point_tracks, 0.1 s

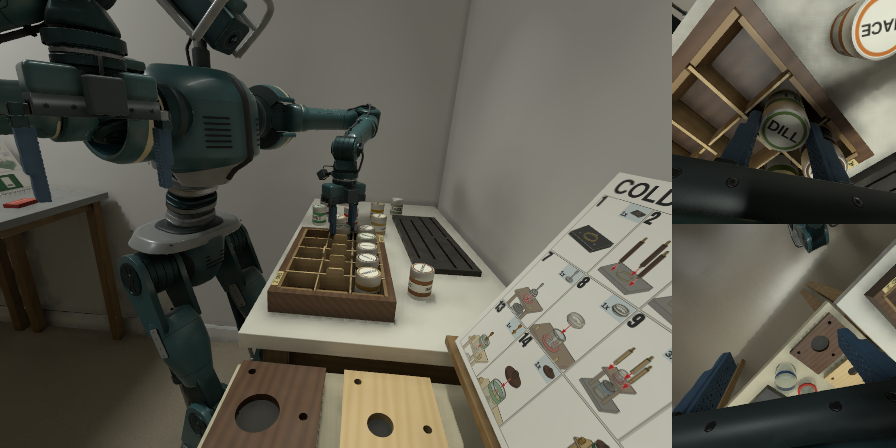R -264 -48 366, -6 95 32, 65 -21 73, 110. L 16 9 849, -4 95 31, 85 -13 51, 48. Base. Camera 347, 5 -95 -32
0: (90.2, 68.9, 0.327)
1: (34.6, 189.0, 0.318)
2: (167.6, 176.6, 0.413)
10: (343.4, 182.7, 0.812)
11: (351.4, 224.8, 0.866)
12: (330.3, 228.1, 0.832)
base: (0.000, 0.000, 0.000)

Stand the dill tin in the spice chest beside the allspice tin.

0: (90.3, 68.9, 0.327)
1: (34.7, 189.0, 0.318)
2: (167.7, 176.6, 0.413)
10: (343.3, 183.5, 0.812)
11: (353.0, 225.2, 0.870)
12: (328.5, 229.0, 0.830)
